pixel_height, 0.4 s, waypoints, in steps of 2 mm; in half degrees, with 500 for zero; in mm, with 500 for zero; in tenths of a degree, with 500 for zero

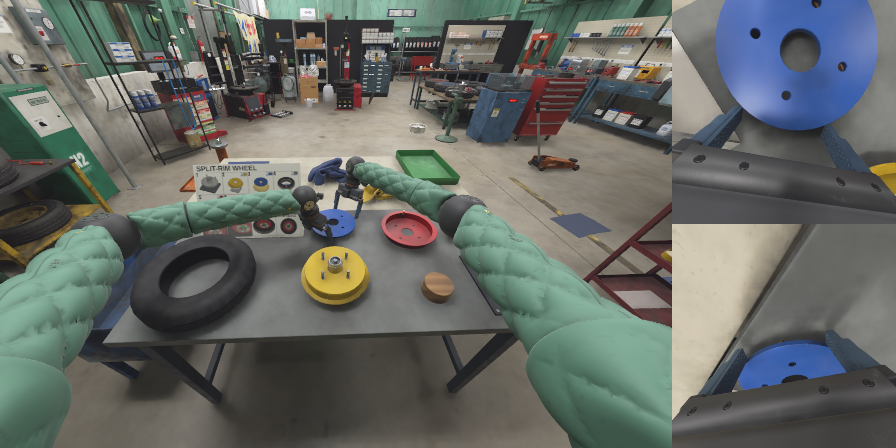R 47 618 845, -19 95 -23, 79 0 -62, 110. L -69 619 696, 19 95 23, 79 0 -61, 110. Base. Camera 1426, 0 64 77, 100 0 0

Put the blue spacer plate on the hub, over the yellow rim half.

R344209410499499501500 L319228410501499499500 B500501500
